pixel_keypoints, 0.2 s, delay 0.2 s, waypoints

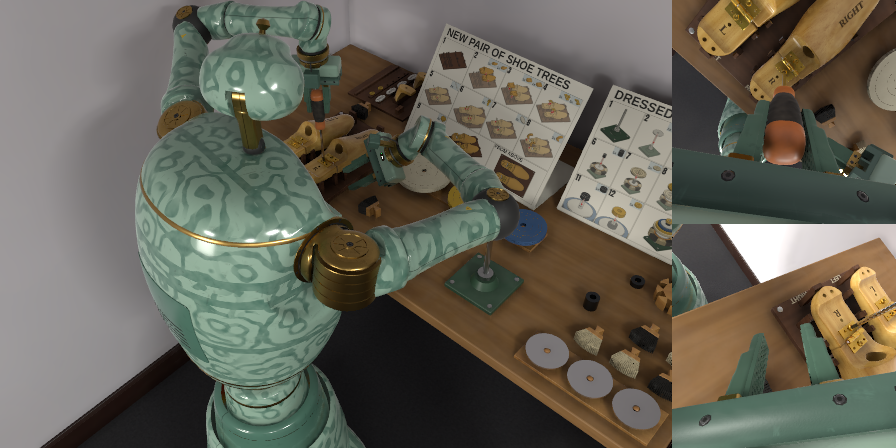R 36 -105 1549, -74 37 57, -30 -93 22, 33. L -40 -268 1549, 6 70 71, 99 7 -16, 29. Base. Camera 1982, -6 -71 -71

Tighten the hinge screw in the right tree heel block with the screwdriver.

R556396501518445501511414501 L477256501485331495478318507 B500500500
